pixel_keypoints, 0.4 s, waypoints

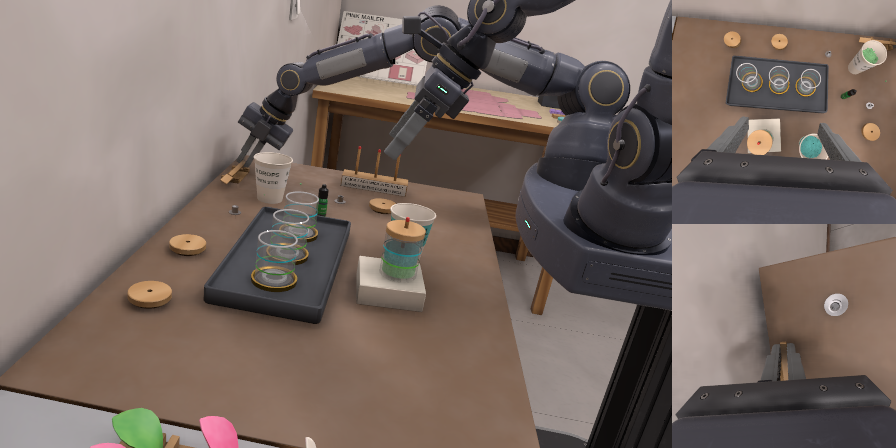R -209 -148 1414, -55 74 39, 83 56 10, 9. L 92 -126 926, -58 72 38, 15 -37 92, 100. Base. Camera 462, 12 -91 -39

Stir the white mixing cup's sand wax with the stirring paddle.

R435342501402396500417413501 L611277500
